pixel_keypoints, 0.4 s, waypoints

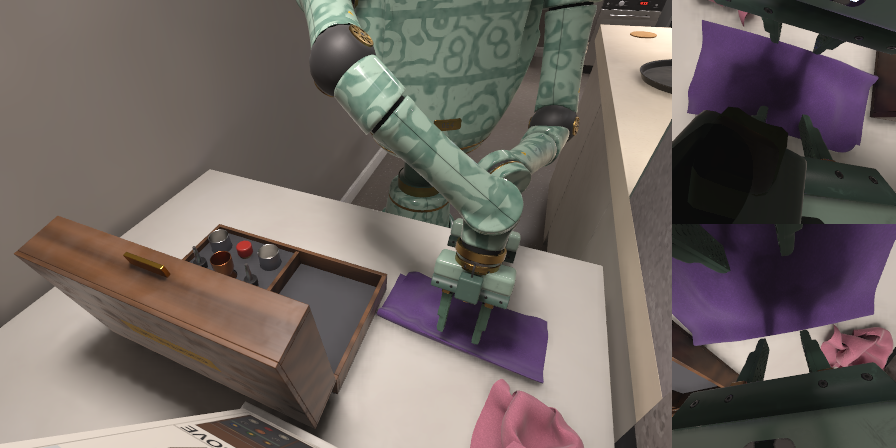R 199 169 615, -9 91 40, 88 25 -39, 45. L 244 120 694, -18 96 22, -88 -25 39, 45. Base. Camera 584, -5 -77 -64

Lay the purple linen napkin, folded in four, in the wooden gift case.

R638557500 L647515518 B500500500
